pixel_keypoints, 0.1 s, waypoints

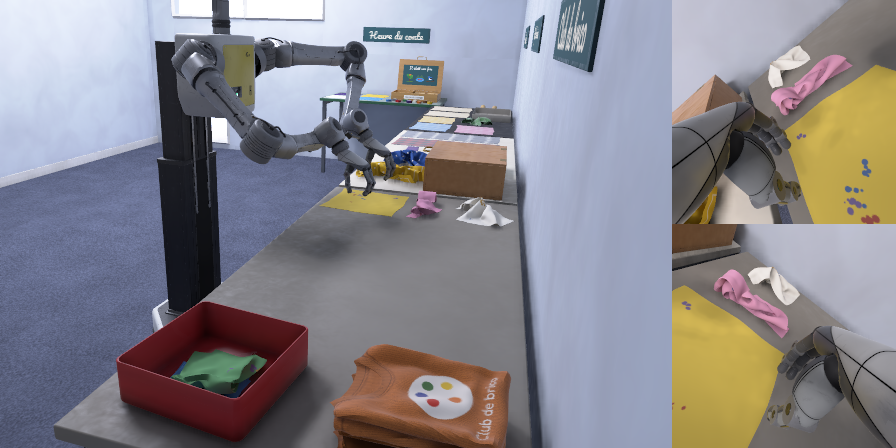R 79 -119 1903, -2 95 32, 93 14 -34, 45, tips 14 20 134, 24 82 135, 7 81 136, -12 83 131. L 166 -189 2114, -2 95 32, -93 -14 34, 46, tips 14 -20 134, 25 -82 135, 7 -82 136, -12 -83 132. Base. Camera 586, 3 -94 -33

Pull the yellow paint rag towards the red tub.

R520415510511463510528466509t500500500m500500500 L539396509531440508544442510t500500500i500500500 B500500500
